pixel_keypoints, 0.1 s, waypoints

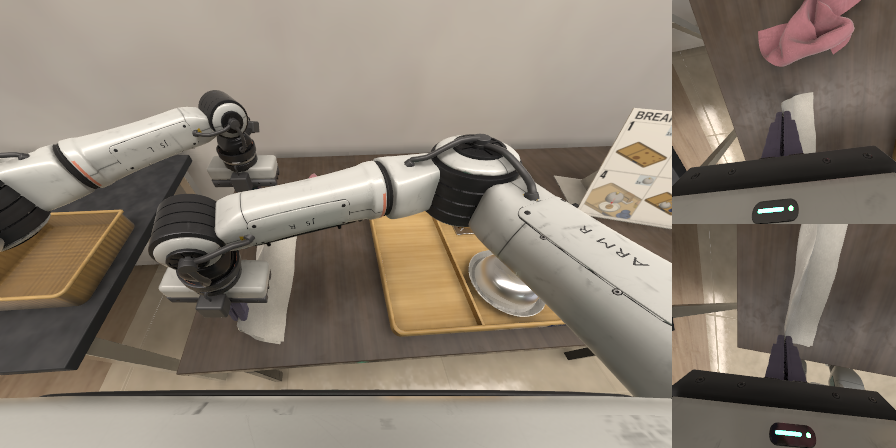R -182 169 427, -14 62 77, 99 5 14, 2. L -190 -22 578, -1 62 78, 100 -3 3, 2. Base. Head 0 52. Camera 1362, 0 -62 -78

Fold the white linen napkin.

R393587475399627480415627482 L414426482434482485422482485 B500500500 E501500
